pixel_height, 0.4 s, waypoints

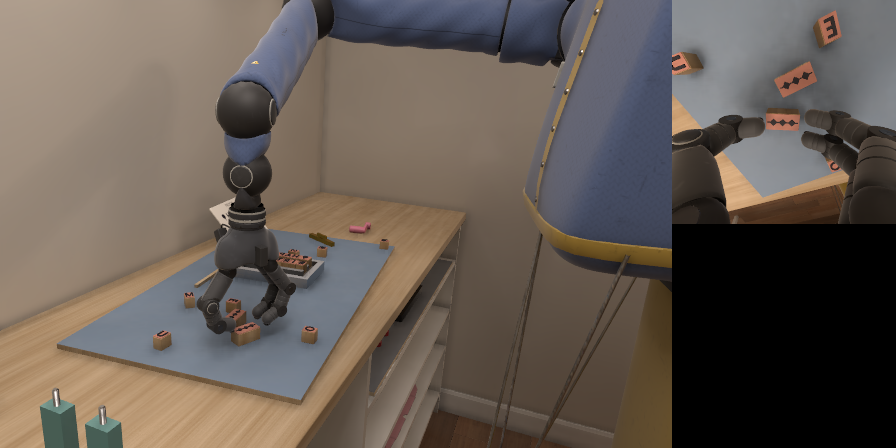R -133 415 791, 0 100 -1, 74 1 68, 45, tips 0 -34 159, 15 33 160, -15 33 160. Base. Camera 455, 1 28 96, 100 -5 0

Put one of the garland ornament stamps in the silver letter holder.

R245327033500500500500t500499500i500500500m500500500 B500500500
